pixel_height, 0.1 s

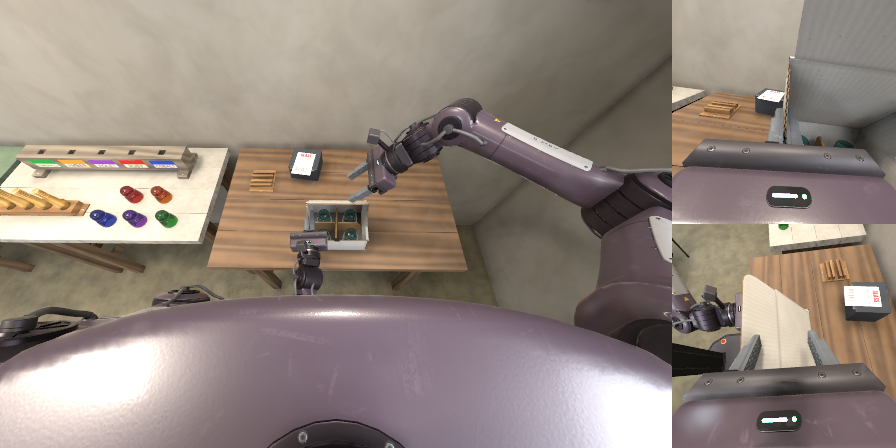R 46 498 379, -67 74 1, 2 1 100, 67. L -85 633 368, -4 -1 100, 100 -3 4, 2. Base. Head 0 62. Camera 771, 0 88 47, 100 0 0

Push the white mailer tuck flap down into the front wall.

R352194258501500500500 L309214133497501501498 B500500500
